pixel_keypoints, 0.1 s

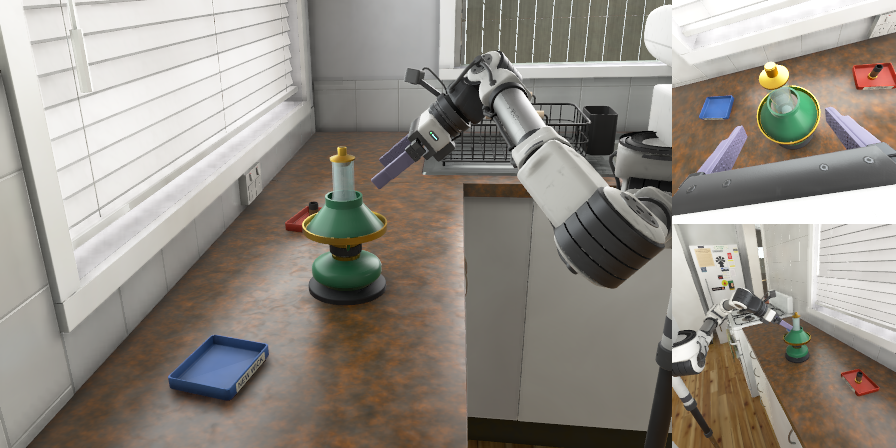R 80 -91 1047, -72 59 36, 17 -36 92, 110. Base. Camera 513, -4 -93 -36

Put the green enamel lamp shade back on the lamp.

R604345500544433500552401500 B500500500
